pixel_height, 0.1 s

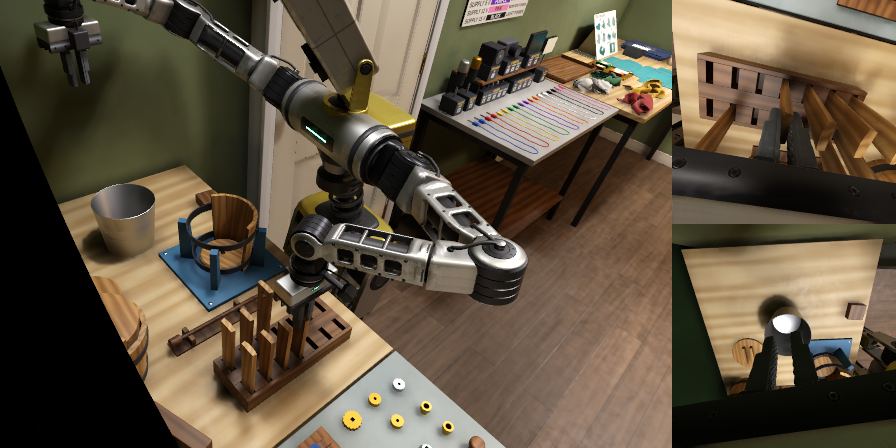R -499 472 993, 0 100 0, 58 0 81, 16. L 34 713 588, 1 100 0, -72 1 -69, 9. Base. Camera 864, 9 62 78, 99 -14 0

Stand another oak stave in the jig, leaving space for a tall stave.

L300318151500500500491
